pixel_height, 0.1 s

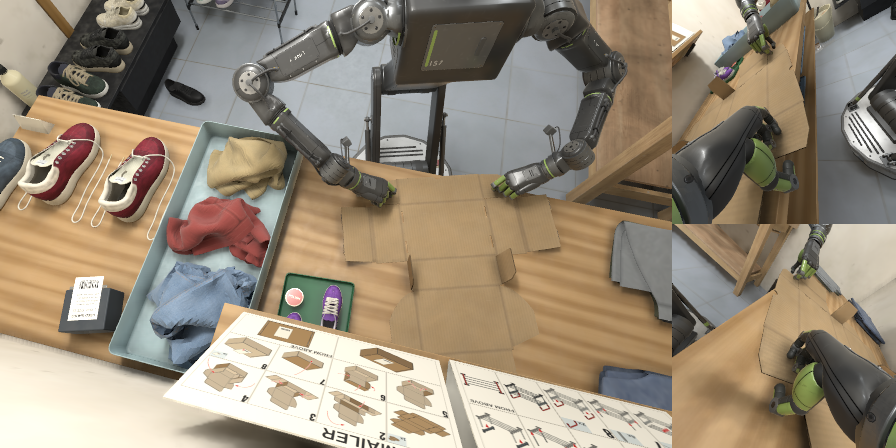R 110 1079 485, 11 99 -2, 99 -11 -12, 27, tips 16 18 106, 16 76 107, 6 44 74, -10 41 66, -21 39 60. L 513 1080 510, -10 100 -1, 97 10 23, 27, tips 16 -17 107, 16 -76 107, 6 -43 75, -10 -40 66, -22 -39 60. Base. Camera 1078, -1 94 34, 100 1 0

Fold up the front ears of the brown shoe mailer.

R374196000500500500501t500500500i500500500m500500500r500500500l500500500 L503188000t500500500i500500500m500500500r500500500l500501500 B500500500
